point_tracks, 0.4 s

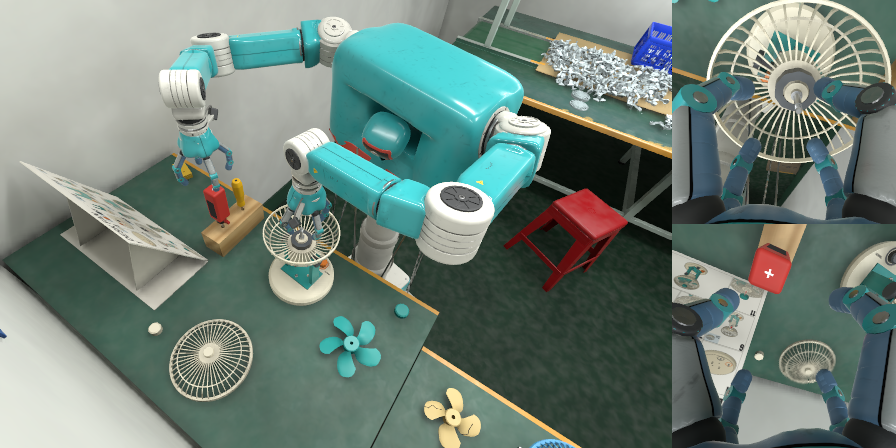R -304 -119 814, -8 63 78, 57 67 -48, 89, tips 0 -51 123, 52 0 123, 0 51 123, -51 0 123. L -69 0 802, -8 62 78, -84 37 -39, 64, tips 0 39 123, 38 0 123, 0 -38 123, -38 0 122. Base. Camera 901, 8 -62 -78
0: (193.9, 129.8, 0.721)
1: (197.3, 158.9, 0.841)
2: (215.1, 186.6, 0.788)
3: (0.000, -0.051, 0.123)
4: (0.052, 0.000, 0.123)
5: (0.000, 0.051, 0.123)
6: (-0.051, 0.000, 0.123)
10: (306.1, 186.3, 0.708)
11: (289.2, 229.7, 0.786)
12: (320.8, 216.2, 0.818)
13: (0.000, 0.039, 0.123)
14: (0.038, 0.000, 0.123)
15: (0.000, -0.038, 0.123)
16: (-0.038, 0.000, 0.122)
base: (0.000, 0.000, 0.000)

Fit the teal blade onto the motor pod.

0: (194.0, 129.7, 0.721)
1: (197.3, 158.8, 0.840)
2: (215.2, 186.7, 0.788)
3: (0.000, -0.052, 0.123)
5: (0.000, 0.052, 0.123)
6: (-0.052, 0.000, 0.123)
10: (331.2, 219.9, 0.660)
11: (316.0, 267.2, 0.732)
12: (338.9, 241.8, 0.776)
14: (0.039, 0.000, 0.123)
15: (0.000, -0.039, 0.123)
